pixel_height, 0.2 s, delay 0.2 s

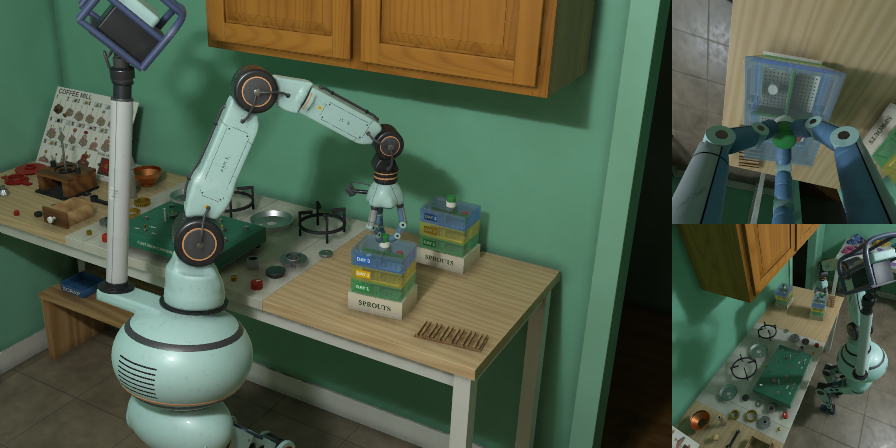R 124 915 1979, 0 100 -2, 71 2 70, 17, tips 0 -15 144, 14 8 144, -16 9 145. Base. Camera 1116, 0 41 91, 100 0 0

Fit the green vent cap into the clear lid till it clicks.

R383234203500500501509t500494500i504503500m495503500 B500500500
